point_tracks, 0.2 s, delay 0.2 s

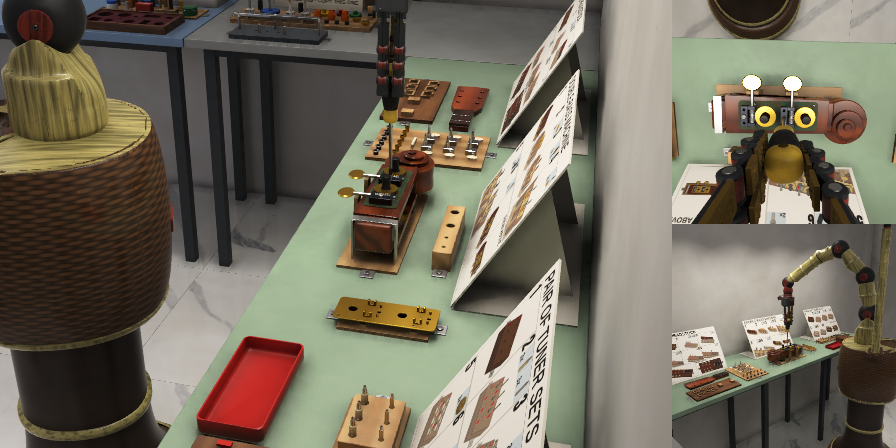R 94 -240 1520, 0 88 47, 19 -46 87, 31. Camera 779, 0 -88 -47
0: (393.7, 7.7, 1.463)
1: (389.3, 84.2, 1.498)
2: (393.5, 74.2, 1.542)

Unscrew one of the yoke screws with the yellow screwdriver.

0: (394.2, 3.7, 1.460)
1: (387.6, 79.2, 1.500)
2: (396.1, 71.6, 1.534)
